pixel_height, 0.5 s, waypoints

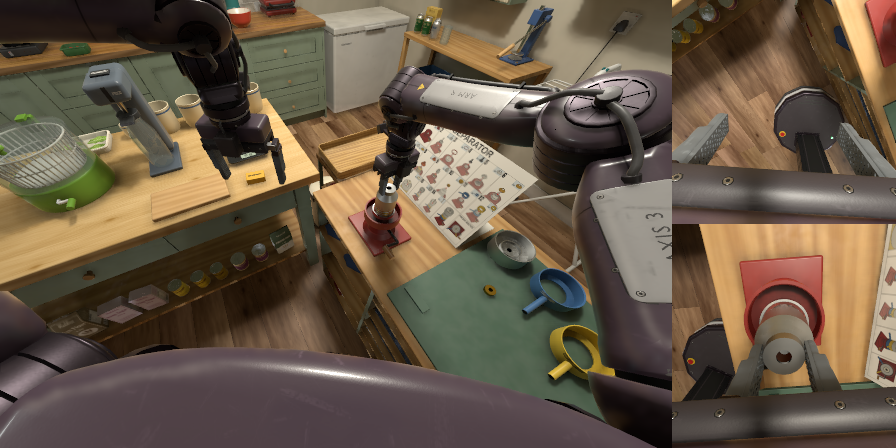R 158 477 475, 0 100 0, 88 0 47, 40. L -171 318 355, 0 100 0, 99 0 -12, 110. Base. Camera 691, 0 81 58, 100 0 0

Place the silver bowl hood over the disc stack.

R387192194501500500490 L253174374 B500500500
